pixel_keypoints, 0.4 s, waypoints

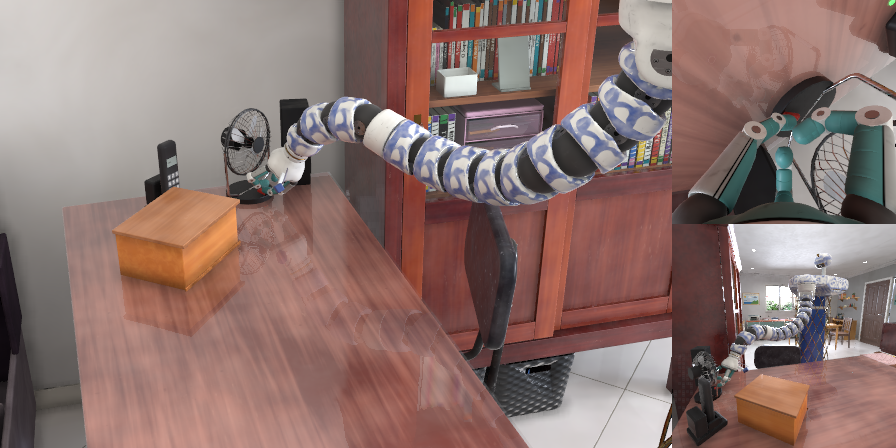R -165 -78 2255, -47 56 69, -65 -74 16, 15, tips 0 8 142, 16 9 109, -17 10 108. Camera 986, -1 -89 -46

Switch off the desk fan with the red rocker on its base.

R459375482444432483432412483t500481510i500500500m500500501
